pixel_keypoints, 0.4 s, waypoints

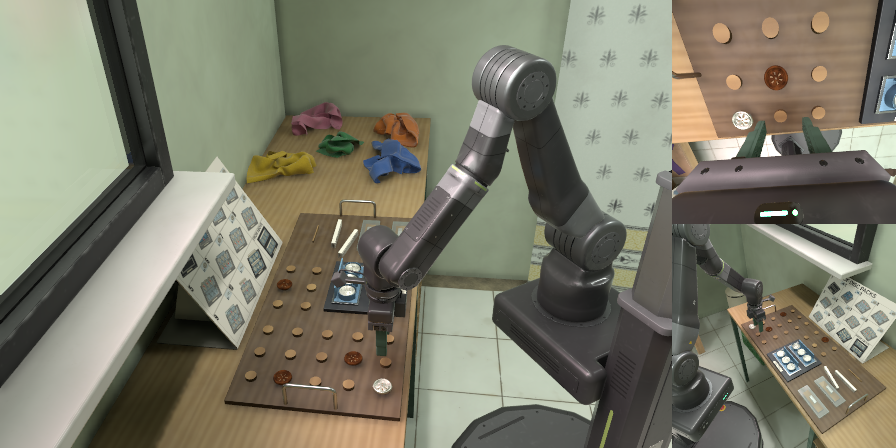R 97 236 1231, 5 84 54, 17 -54 82, 52. Base. Camera 938, -5 -84 -53

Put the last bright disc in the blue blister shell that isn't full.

R545646456543735457547695459 B500500500
